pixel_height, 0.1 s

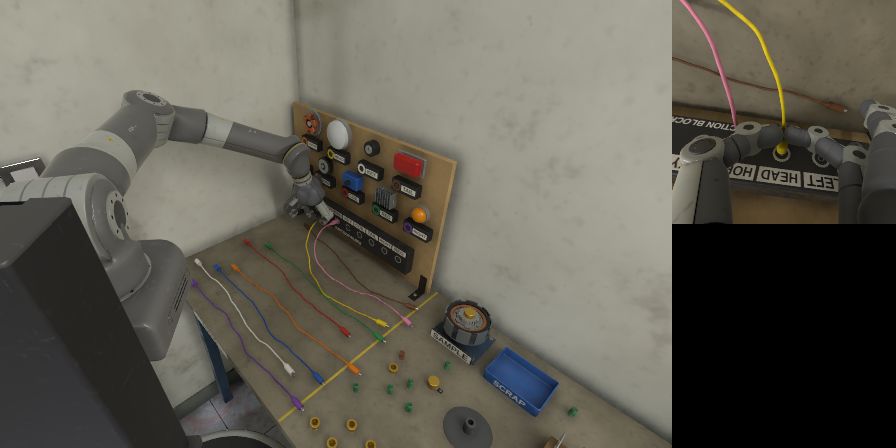R -60 710 1034, 24 96 16, -72 6 69, 0, tips 0 -13 158, 30 97 175, 0 10 160, -30 96 175. Base. Camera 798, 0 58 82, 100 0 0

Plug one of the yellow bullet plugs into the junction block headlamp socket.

R318217092504500495500t500507496i500498501m500491495r500498501 B500500500
